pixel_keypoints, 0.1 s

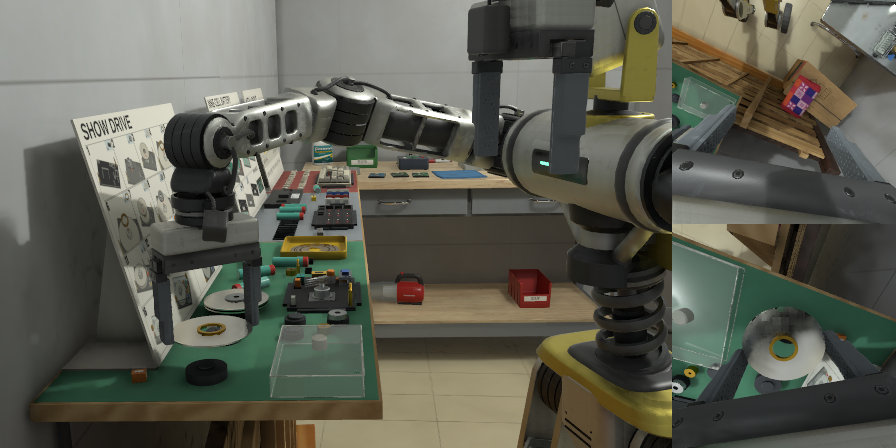R -144 114 771, 1 98 22, -85 13 -51, 92. L 154 -62 556, 1 98 22, 27 21 -94, 110. Base. Camera 1348, -2 -98 -22

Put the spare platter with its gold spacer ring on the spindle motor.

R389480544432616534353637553 L689162501728401501645377501 B500500500
